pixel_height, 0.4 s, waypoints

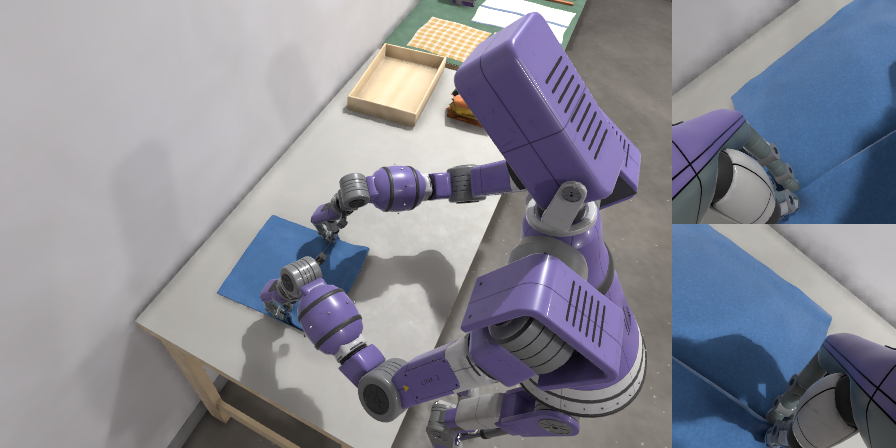R -21 1060 801, 18 98 -9, -88 20 43, 0, tips 16 37 125, 22 52 126, 5 50 126, -12 47 122. L -126 1061 581, 19 98 -9, 88 -21 -43, 0, tips 17 -45 122, 23 -58 127, 3 -53 124, -12 -48 122. Base. Camera 1091, 0 78 63, 100 0 0

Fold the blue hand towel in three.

R329237031500500500528t500485499i499519500m499519499r499523500 L287307030500500500529t498523502i498487498m501482501r499477500 B500500500
